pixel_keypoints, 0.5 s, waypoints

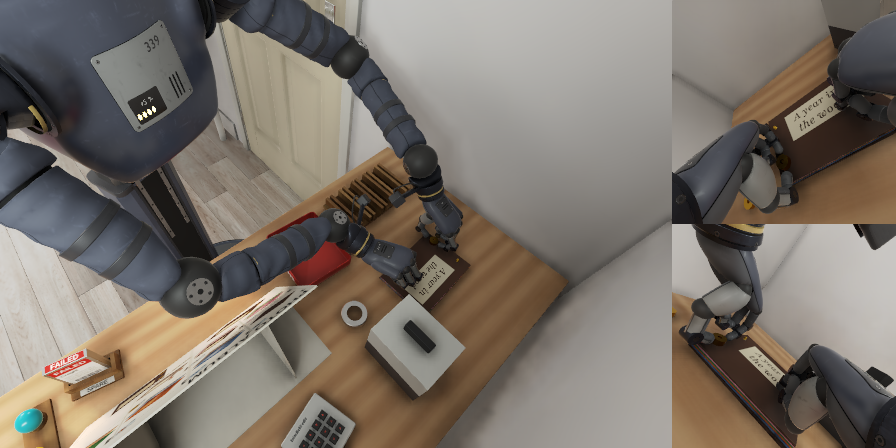R 171 123 798, 45 66 59, 79 2 -62, 0, tips 21 44 80, 17 51 125, 6 44 75, -10 40 66, -22 39 60. L 241 44 865, -4 57 82, -73 -58 37, 17, tips 17 -25 106, 17 -69 107, 6 -44 74, -10 -41 66, -21 -39 59. Base. Camera 743, 3 -57 -82

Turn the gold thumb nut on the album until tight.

R553538515567585515575587515t500500500i501496498m500500500r500500500l500500500 L610483503588529491604523515t500500500i500500500m500500500r500500499l501500501 B500500500
